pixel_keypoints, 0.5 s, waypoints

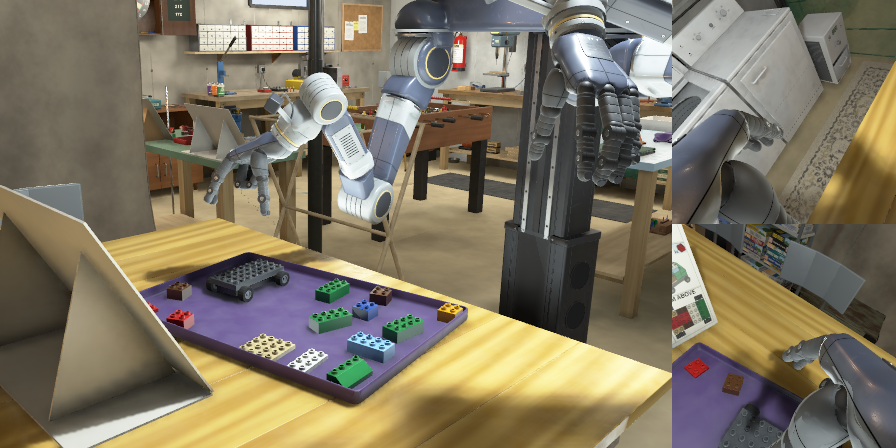R -174 -37 1169, -22 97 1, -87 -20 45, 96, tips 15 -12 123, 24 105 124, 6 106 125, -10 40 66, -21 39 60. L 246 -70 720, -17 95 25, -19 -28 94, 96, tips 15 12 123, 21 -106 124, 4 -106 125, -13 -107 122, -28 -104 102. Base. Camera 1426, 1 -96 -27

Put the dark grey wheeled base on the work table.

R426396523435501517389484528t500500500i499500500m500500500r500500500l500500500 L752235500698389500752418500 B500500500
